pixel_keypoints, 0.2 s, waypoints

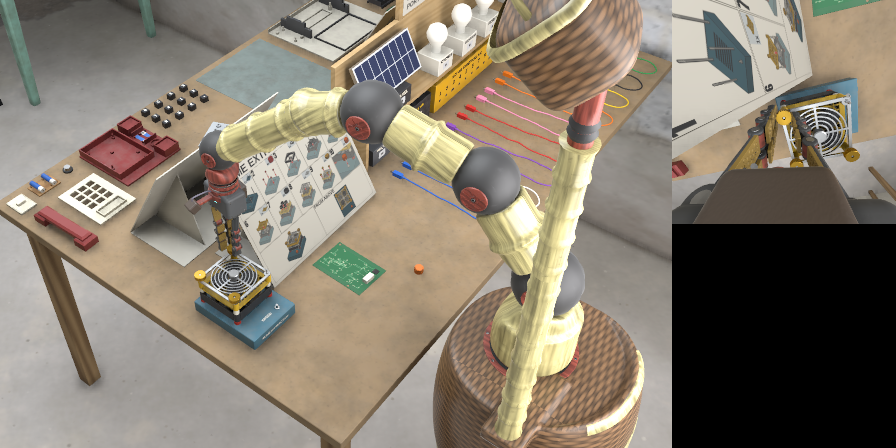R -238 46 1927, 1 71 70, 65 53 -55, 22. Base. Camera 2323, 0 -71 -70

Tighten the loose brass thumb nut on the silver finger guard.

R390472500389519502403537499 B500500500
